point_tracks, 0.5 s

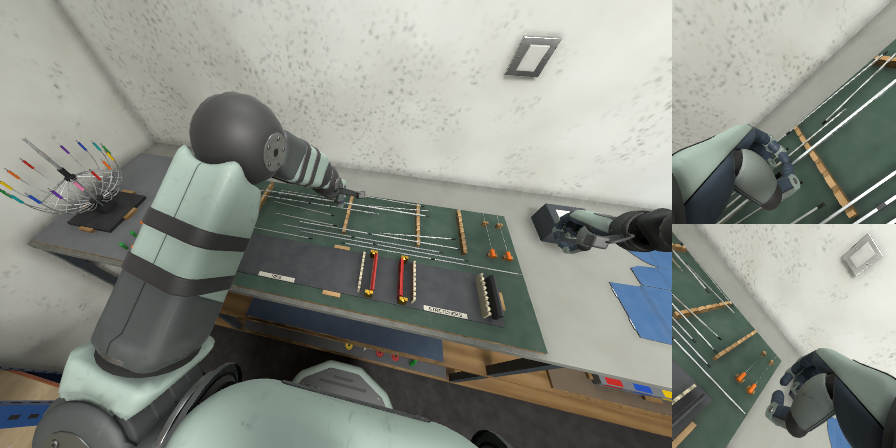R 481 40 485, -1 61 79, 21 -77 60, 3, tips 15 28 90, 15 51 92, 5 37 62, -9 34 56. L 20 -67 714, 13 63 76, -12 77 -62, 0, tips 15 -32 90, 17 -44 92, 5 -37 59, -8 -34 52. Base. Head 12 52. Camera 627, 0 -62 -79
0: (611.8, 204.0, 0.390)
1: (559.0, 245.9, 0.478)
2: (554.8, 237.1, 0.492)
3: (0.015, 0.028, 0.090)
4: (0.015, 0.051, 0.092)
5: (0.005, 0.037, 0.062)
6: (-0.009, 0.034, 0.056)
10: (336.4, 171.4, 0.622)
11: (340.8, 204.2, 0.708)
12: (341.5, 199.7, 0.720)
13: (0.015, -0.032, 0.090)
14: (0.017, -0.044, 0.092)
15: (0.005, -0.037, 0.059)
16: (-0.008, -0.034, 0.052)
base: (0.000, 0.000, 0.000)
head: (0.210, 0.905)

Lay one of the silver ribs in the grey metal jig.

0: (611.6, 203.8, 0.390)
1: (558.9, 245.8, 0.478)
2: (554.8, 237.0, 0.492)
5: (0.005, 0.037, 0.063)
10: (328.4, 172.3, 0.602)
11: (331.5, 207.3, 0.684)
12: (334.8, 203.3, 0.695)
13: (0.015, -0.034, 0.089)
14: (0.016, -0.042, 0.091)
15: (0.005, -0.036, 0.059)
16: (-0.008, -0.034, 0.053)
